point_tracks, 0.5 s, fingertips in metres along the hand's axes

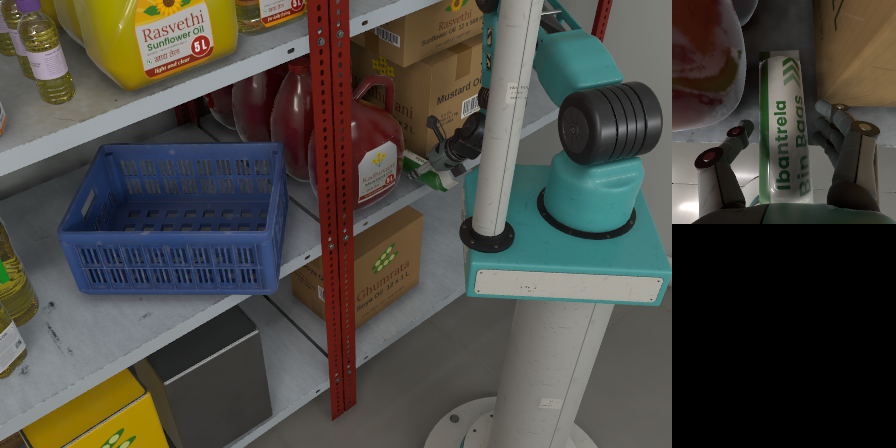R 206 -132 1613, -44 24 86, 73 -47 50, 64, tips 0 -40 122, 19 38 123, 0 39 123, -19 38 123. Camera 996, -3 -76 -65
0: (452.5, 149.8, 1.509)
1: (410.5, 174.7, 1.592)
2: (434.3, 159.4, 1.634)
3 thumb: (0.000, -0.040, 0.122)
4 index: (0.019, 0.038, 0.123)
5 middle: (0.000, 0.039, 0.123)
6 ring: (-0.019, 0.038, 0.123)

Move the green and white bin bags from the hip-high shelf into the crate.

0: (452.6, 151.4, 1.510)
1: (414.1, 173.4, 1.600)
2: (430.9, 162.5, 1.629)
3 thumb: (0.000, -0.026, 0.122)
4 index: (0.019, 0.024, 0.123)
5 middle: (0.000, 0.024, 0.123)
6 ring: (-0.019, 0.023, 0.123)
